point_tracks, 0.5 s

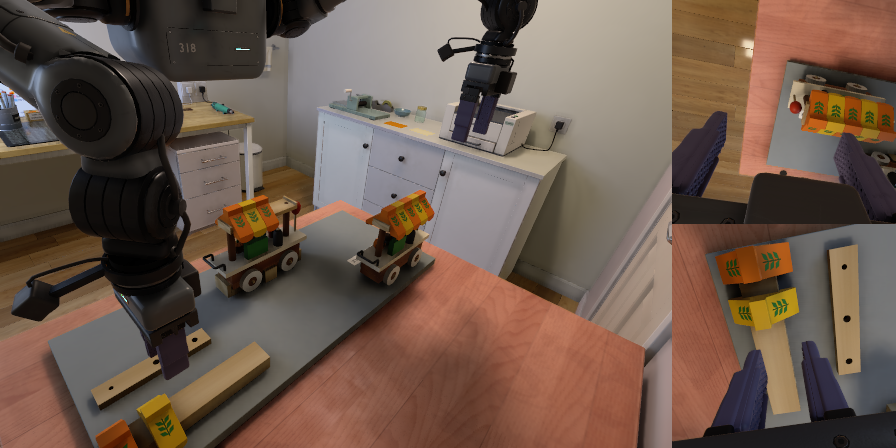R -205 157 406, -10 85 51, -74 -41 54, 32. L 271 -187 671, -9 86 51, -66 33 -67, 94. Base. Camera 486, 9 -86 -51
0: (147.7, 276.3, 0.345)
1: (176.3, 366.4, 0.392)
2: (156.4, 340.2, 0.420)
10: (489.8, 64.1, 0.610)
11: (458.2, 134.0, 0.633)
12: (480.7, 126.1, 0.710)
base: (0.000, 0.000, 0.000)

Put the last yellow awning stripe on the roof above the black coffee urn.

0: (127.2, 309.2, 0.324)
1: (160.0, 400.8, 0.370)
2: (140.3, 370.9, 0.398)
10: (489.8, 64.0, 0.610)
11: (458.2, 133.9, 0.633)
12: (480.6, 126.0, 0.709)
